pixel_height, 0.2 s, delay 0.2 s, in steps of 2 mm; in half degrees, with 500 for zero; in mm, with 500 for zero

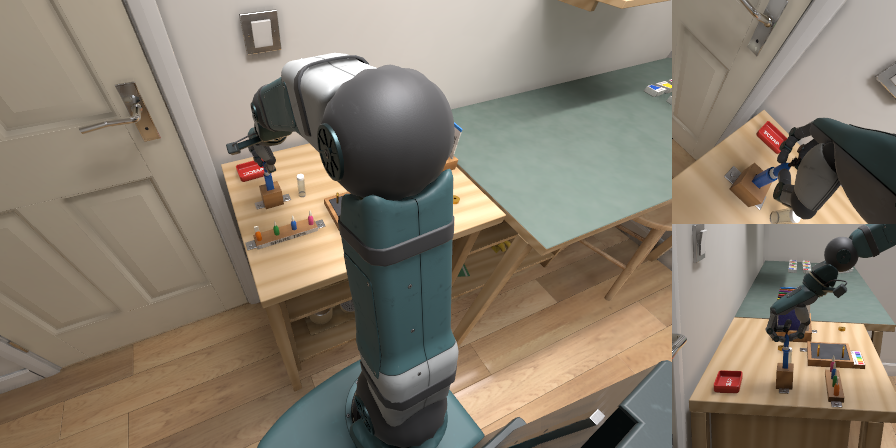R -164 492 606, 0 100 0, -42 0 91, 0, tips 13 36 106, 23 56 109, 7 44 72. Camera 1424, 0 75 66, 100 0 0

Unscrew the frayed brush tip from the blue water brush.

R265168465500500500502t497497499i504503499m500500500
